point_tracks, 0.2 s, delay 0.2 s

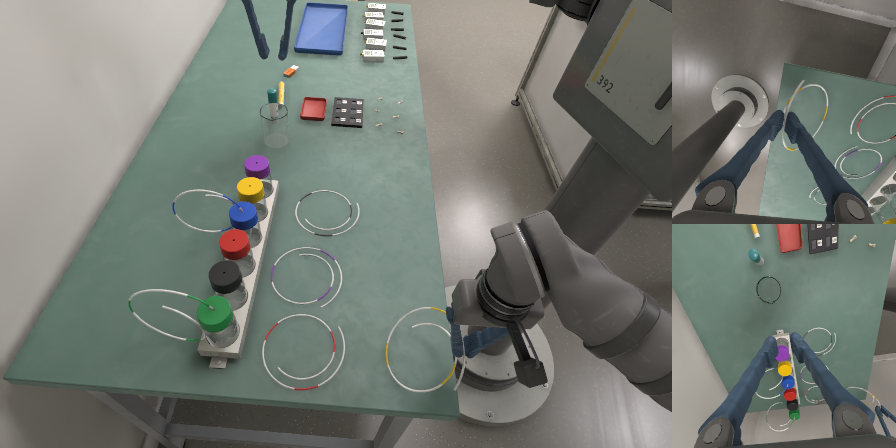R -126 -349 800, -3 63 77, 100 7 -2, 20. L 198 187 615, -4 61 79, -100 -7 0, 2. Camera 1490, 3 -64 -77
0: (266.3, -16.5, 0.708)
1: (262.6, 48.5, 0.801)
2: (282.4, 49.8, 0.800)
10: (489.7, 309.8, 0.520)
11: (456.1, 343.7, 0.615)
12: (470.0, 344.7, 0.615)

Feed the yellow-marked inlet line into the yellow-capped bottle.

0: (266.2, -16.5, 0.708)
1: (262.4, 48.5, 0.801)
2: (282.5, 49.8, 0.800)
10: (450.4, 259.4, 0.481)
11: (418.6, 297.6, 0.581)
12: (431.5, 295.5, 0.584)
